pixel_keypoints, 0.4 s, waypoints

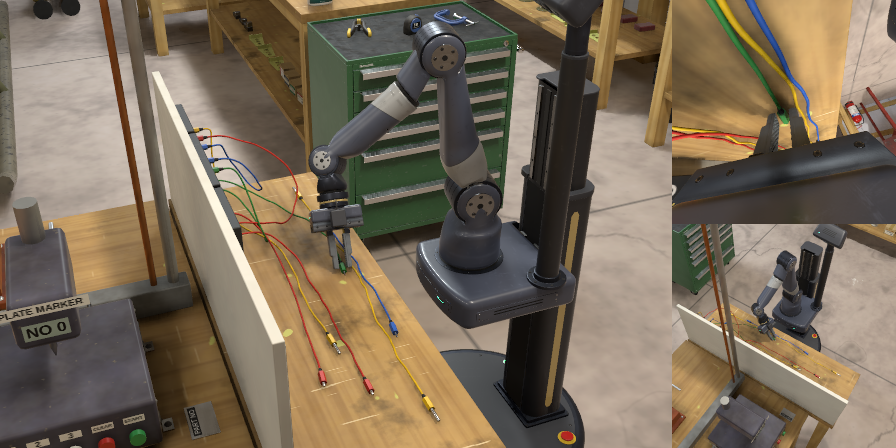R 13 84 1817, 14 99 -5, 98 -13 16, 18. Base. Camera 1051, -3 -85 -53

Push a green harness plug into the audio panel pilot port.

R497475500501558502510555500 B500500500
